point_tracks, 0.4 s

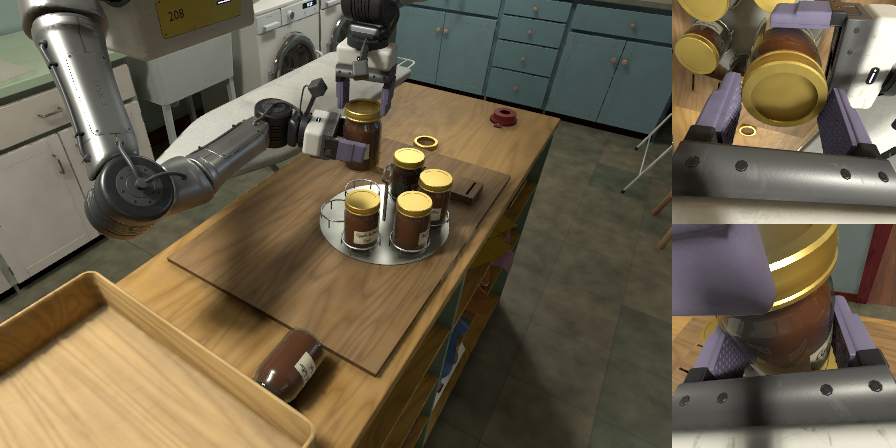R 48 -157 884, 98 21 -3, -16 62 -77, 72. L 51 -220 836, -2 78 62, -94 -22 25, 69. Base. Camera 658, 0 -78 -62
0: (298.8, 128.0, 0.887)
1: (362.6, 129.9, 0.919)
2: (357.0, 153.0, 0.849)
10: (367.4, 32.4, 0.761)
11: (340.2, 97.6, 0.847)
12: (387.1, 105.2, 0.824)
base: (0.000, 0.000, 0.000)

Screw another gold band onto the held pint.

0: (298.9, 126.6, 0.886)
1: (362.3, 130.4, 0.913)
2: (357.5, 150.0, 0.852)
10: (367.0, 34.7, 0.762)
11: (356.0, 95.2, 0.865)
12: (371.8, 112.0, 0.808)
